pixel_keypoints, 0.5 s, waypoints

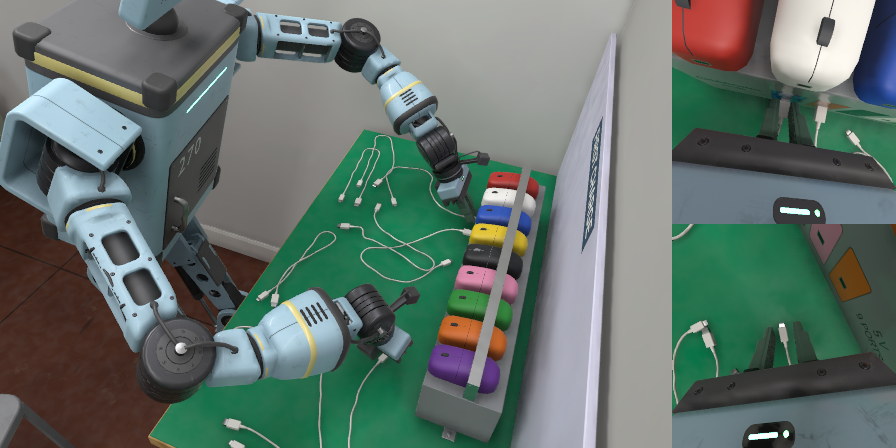R 101 242 1047, 24 47 85, 77 44 -46, 26. L 333 -23 1325, 50 76 42, -38 63 -68, 14. Base. Camera 917, 3 -74 -67

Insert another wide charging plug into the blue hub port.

R540655500 L619429496638491500640483492 B500500500
